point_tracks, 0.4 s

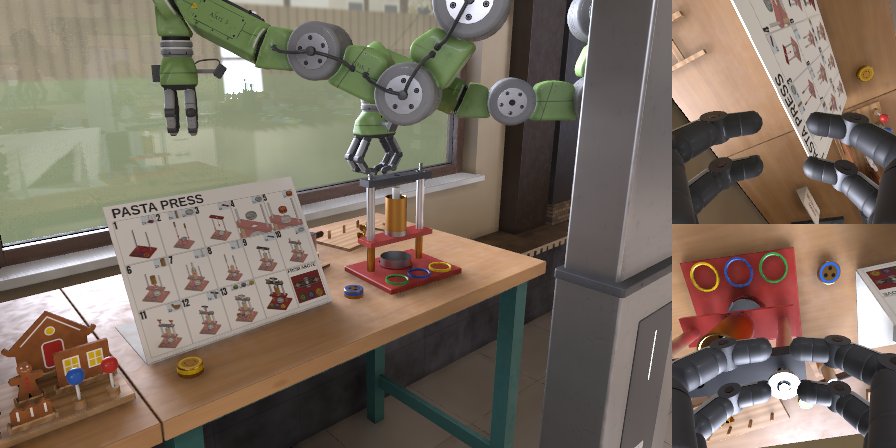R 90 -114 1252, 3 96 27, -88 15 -45, 11, tips 18 -15 129, 18 12 128, -18 17 130, -18 -18 130. L -301 -175 1057, 1 96 27, 21 26 -94, 29, tips 19 23 131, 18 -23 131, -18 -23 131, -18 23 130. Base. Camera 509, -2 -96 -28
0: (373.2, 122.5, 1.220)
1: (379.1, 173.6, 1.259)
2: (367.9, 175.0, 1.245)
3: (0.018, -0.015, 0.129)
4: (0.018, 0.012, 0.128)
5: (-0.018, 0.017, 0.130)
6: (-0.018, -0.018, 0.130)
10: (177.8, 71.6, 1.025)
11: (182.6, 135.9, 1.034)
12: (184.0, 133.3, 1.080)
13: (0.019, 0.023, 0.131)
14: (0.018, -0.023, 0.131)
15: (-0.018, -0.023, 0.131)
16: (-0.018, 0.023, 0.130)
base: (0.000, 0.000, 0.000)

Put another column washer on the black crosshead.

0: (373.2, 128.6, 1.223)
1: (379.1, 179.4, 1.263)
2: (367.9, 180.9, 1.249)
3: (0.018, -0.016, 0.129)
5: (-0.018, 0.012, 0.128)
6: (-0.018, -0.012, 0.128)
10: (177.7, 71.7, 1.025)
11: (182.4, 136.0, 1.034)
12: (183.8, 133.4, 1.080)
15: (-0.018, -0.022, 0.131)
